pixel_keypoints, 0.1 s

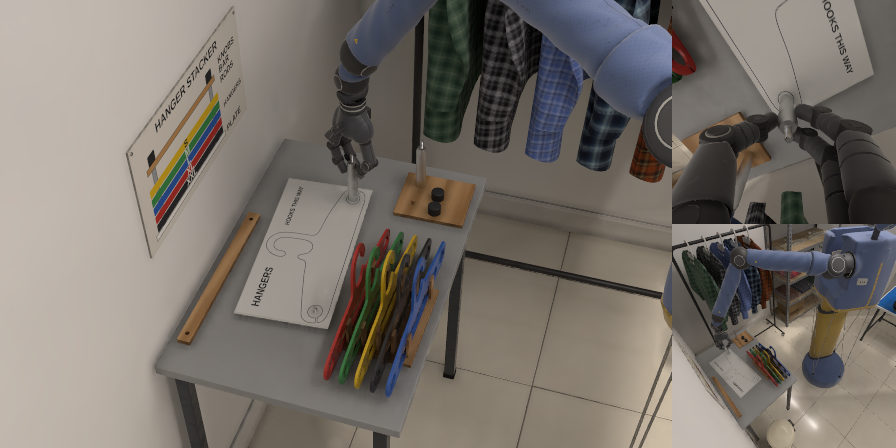R 44 -134 2416, 4 71 71, -68 -50 54, 13, tips 0 -18 177, 15 23 178, -15 11 177. Base. Camera 2504, -3 -71 -71

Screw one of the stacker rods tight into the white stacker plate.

R515356500524418500510410500t500497500i500503500m500505500 B500500500
